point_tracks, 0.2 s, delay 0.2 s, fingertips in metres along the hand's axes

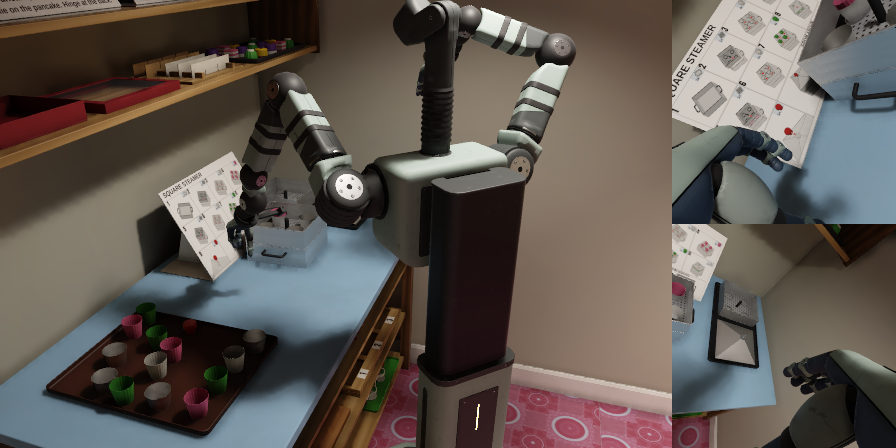R 257 -356 1595, 3 91 40, -41 -36 84, 81, tips 13 -10 103, 18 89 104, 3 90 105, -11 90 102. L -258 66 1604, 1 91 42, 63 32 -71, 58, tips 12 -4 105, 20 -74 106, 5 -74 105, -9 -33 55. Base. Camera 863, -3 -91 -42
0: (429.9, 49.4, 1.546)
1: (438.2, 97.6, 1.552)
2: (418.5, 91.3, 1.637)
3 thumb: (0.013, -0.010, 0.103)
4 index: (0.018, 0.089, 0.104)
5 middle: (0.003, 0.090, 0.105)
6 ring: (-0.011, 0.090, 0.102)
10: (238.8, 207.2, 1.554)
11: (249.7, 251.8, 1.577)
12: (235.2, 242.0, 1.632)
13 thumb: (0.012, -0.004, 0.105)
14 index: (0.020, -0.074, 0.106)
15 middle: (0.005, -0.074, 0.105)
16 ring: (-0.009, -0.033, 0.055)
base: (0.000, 0.000, 0.000)

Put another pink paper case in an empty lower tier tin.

0: (429.7, 49.3, 1.545)
1: (438.1, 97.6, 1.552)
2: (418.3, 91.2, 1.636)
10: (220.6, 226.1, 1.471)
11: (233.4, 272.6, 1.495)
12: (216.8, 262.4, 1.546)
14 index: (0.020, -0.075, 0.106)
15 middle: (0.005, -0.075, 0.106)
16 ring: (-0.009, -0.033, 0.056)
